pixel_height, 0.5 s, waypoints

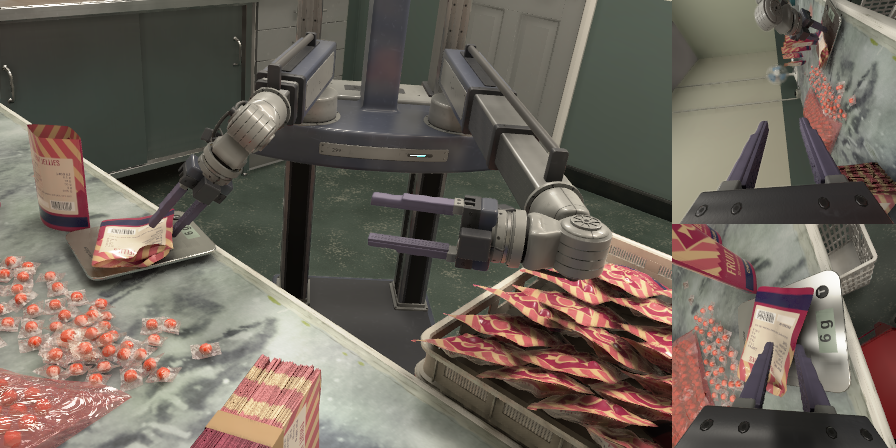R -250 545 989, -61 79 3, 76 57 31, 30. L 84 365 713, -98 4 21, 3 100 -2, 45. Camera 598, 4 46 88, 100 -8 0

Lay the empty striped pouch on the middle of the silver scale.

R179205093501500527500 L379219233500500500500
